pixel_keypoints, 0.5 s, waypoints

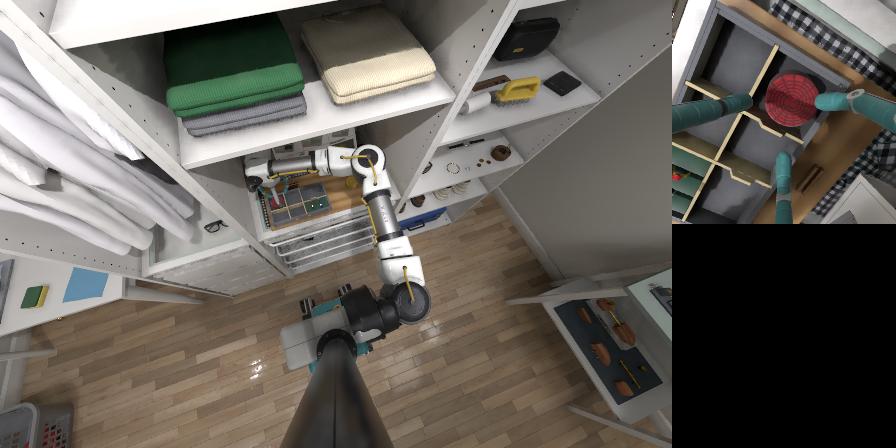R -260 -119 1014, 0 38 92, -33 -87 36, 64, tips 0 -39 200, 33 19 199, -33 19 199. Base. Camera 1027, 0 -39 -92

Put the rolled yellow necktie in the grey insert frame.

R485417525490453520484428524t500500500i500500500m499500500 B500500500
